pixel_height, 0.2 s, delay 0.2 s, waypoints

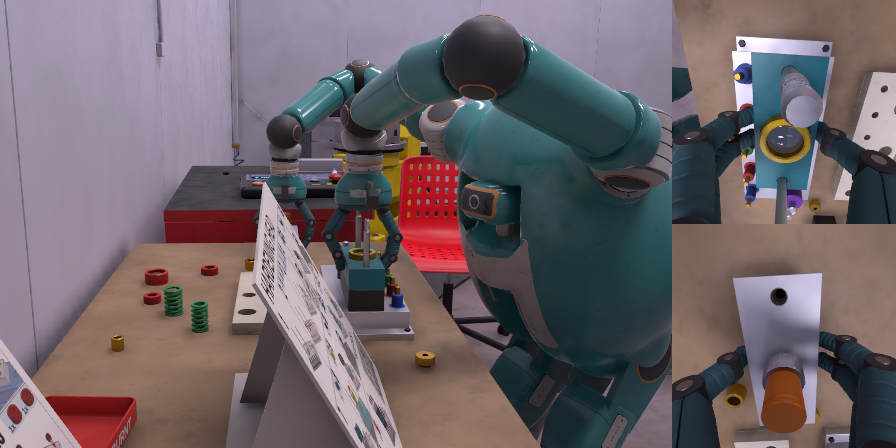R -104 374 1455, 1 100 2, 100 -1 8, 61, tips 0 -40 145, 12 39 147, -12 38 147. L 47 312 1090, 1 100 0, -100 1 -9, 50, tips 0 35 145, 12 -32 147, -12 -32 146. Base. Camera 414, 0 22 97, 100 -1 0

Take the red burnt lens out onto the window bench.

R284209109499501500505t500497500i500503500m500503500 L362230152501500500485t500457481i500532489m500531490 B500500500
